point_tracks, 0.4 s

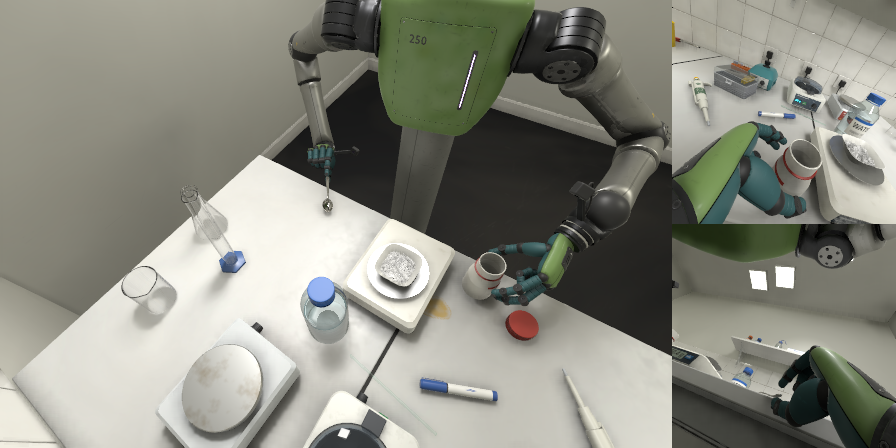R -25 -139 941, 1 85 -52, -5 -52 -85, 7, tips 15 31 125, 16 62 126, 6 43 74, -10 41 66, -21 40 60. L 325 97 664, -79 23 57, 17 -81 56, 79, tips 15 -1 125, 24 -95 126, 7 -95 125, -10 -40 66, -22 -39 60. Camera 1593, -5 -57 -82
0: (326.2, 143.7, 1.003)
1: (326.6, 177.3, 0.952)
2: (325.9, 171.2, 0.929)
3: (0.015, 0.031, 0.125)
4: (0.016, 0.062, 0.126)
5: (0.006, 0.043, 0.074)
6: (-0.010, 0.041, 0.066)
7: (-0.021, 0.040, 0.060)
10: (567.5, 261.5, 0.596)
11: (494.0, 250.3, 0.692)
12: (499.3, 294.3, 0.637)
13: (0.015, -0.001, 0.125)
14: (0.024, -0.095, 0.126)
15: (0.007, -0.095, 0.125)
16: (-0.010, -0.040, 0.066)
17: (-0.022, -0.039, 0.060)

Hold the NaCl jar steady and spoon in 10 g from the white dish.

0: (326.3, 148.0, 0.992)
1: (326.7, 182.2, 0.941)
2: (326.0, 176.4, 0.919)
7: (-0.021, 0.039, 0.060)
10: (553.6, 263.6, 0.608)
11: (483.3, 251.9, 0.705)
12: (487.7, 296.3, 0.649)
13: (0.015, 0.001, 0.124)
14: (0.024, -0.095, 0.125)
16: (-0.010, -0.040, 0.067)
17: (-0.021, -0.039, 0.060)
